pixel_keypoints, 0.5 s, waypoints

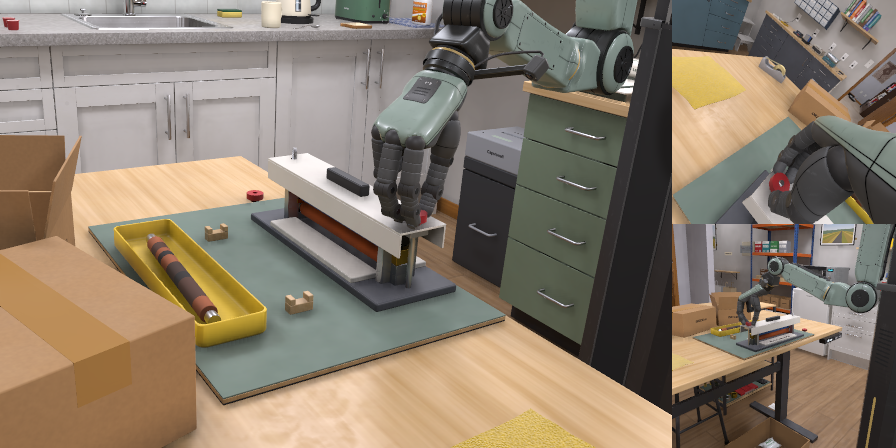R 99 -20 885, -5 93 36, -66 24 -71, 21, tips 19 36 148, 30 76 150, 8 75 149, -13 52 67. Base. Camera 421, 5 -93 -36

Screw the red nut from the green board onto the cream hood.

R588332500589474487569475512t502508498i500496499m500498499r500500500 B500500500
